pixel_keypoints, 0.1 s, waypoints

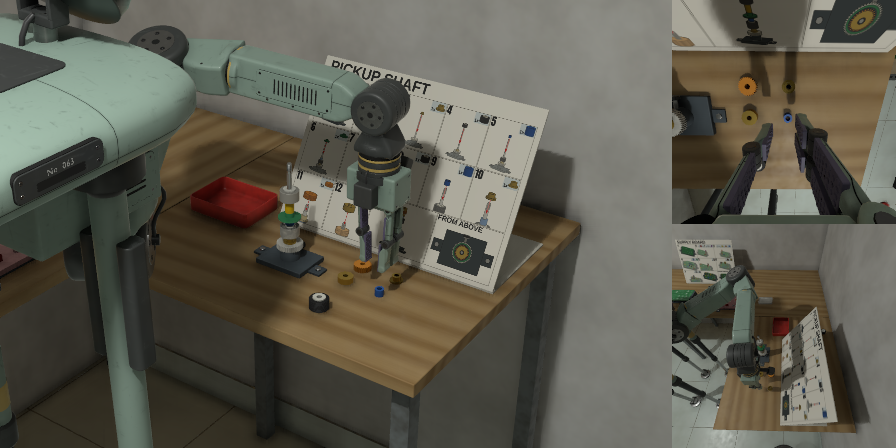R 64 45 1739, 0 87 49, 83 27 -48, 28. Base. Camera 953, 1 -88 -48

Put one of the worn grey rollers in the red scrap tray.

R518344487498443490535460484 B500500500
